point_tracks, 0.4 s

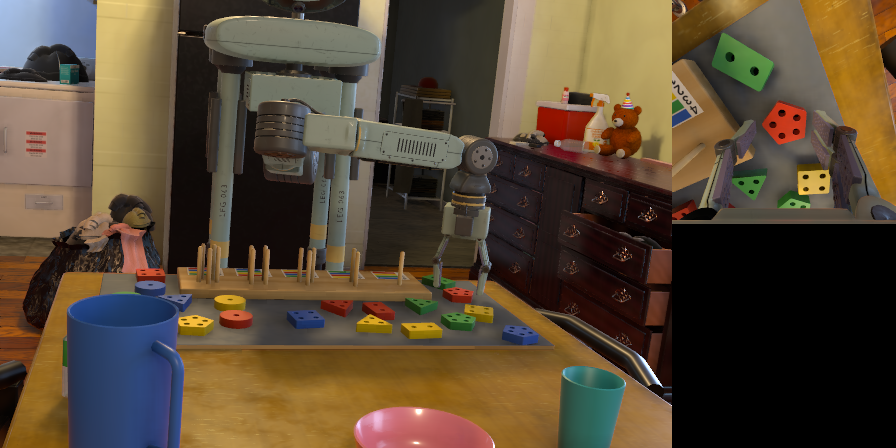R 236 111 1597, -8 98 20, 97 13 -22, 70. Base. Camera 451, 8 -98 -20
0: (465.2, 219.7, 1.573)
1: (434.8, 277.4, 1.607)
2: (481.8, 284.1, 1.587)
base: (0.000, 0.000, 0.000)

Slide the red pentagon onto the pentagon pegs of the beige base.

0: (464.3, 226.4, 1.576)
1: (436.6, 284.2, 1.609)
2: (478.3, 290.2, 1.591)
